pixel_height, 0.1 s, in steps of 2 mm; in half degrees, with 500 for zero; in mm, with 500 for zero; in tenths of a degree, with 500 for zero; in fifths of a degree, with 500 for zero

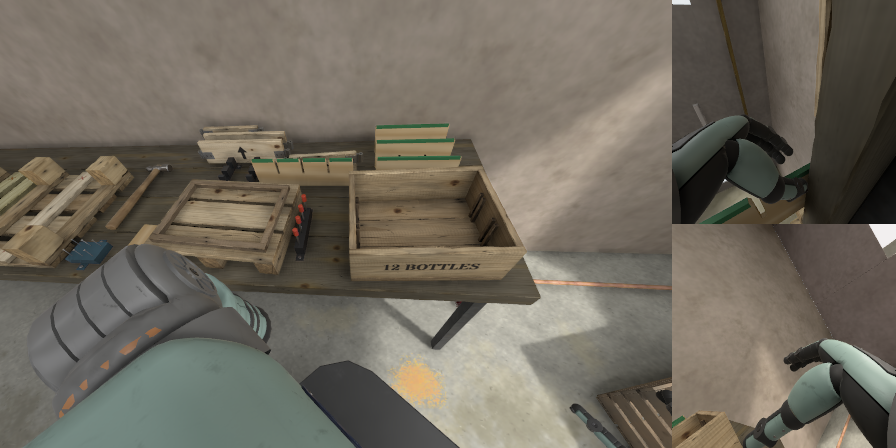R 334 420 21, -8 12 99, 96 -27 11, 81, tips 13 -10 103, 18 89 104, 3 90 105. L -568 585 290, -70 11 70, 5 99 -11, 29, tips 13 -18 105, 18 -60 106, 3 -60 105. Base. Head 40 46. Camera 1369, -6 78 63, 100 8 0

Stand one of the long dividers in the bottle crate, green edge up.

R623406475 L133285393500500500499t500500500m500501501
